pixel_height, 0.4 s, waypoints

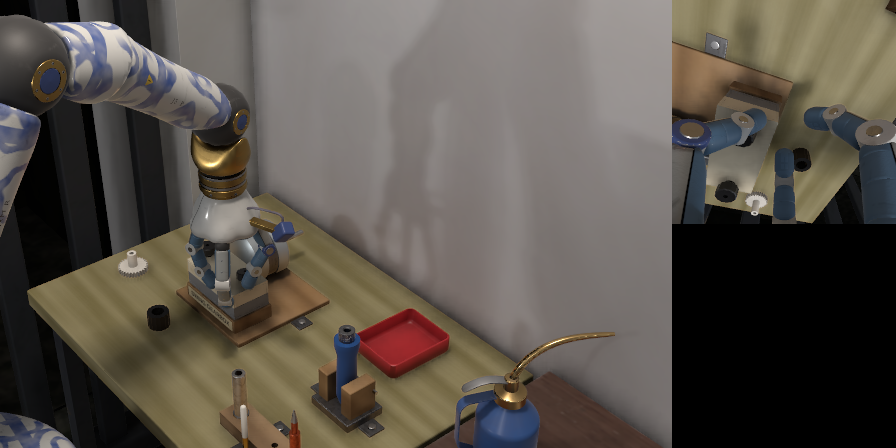R -142 859 1171, 0 100 0, -88 -1 -47, 37, tips 0 -25 146, 24 14 146, -23 14 146. Base. Camera 950, 0 55 84, 100 0 0

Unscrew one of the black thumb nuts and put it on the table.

R245271091500500500502t500498500i500500500m500501500 B500500500
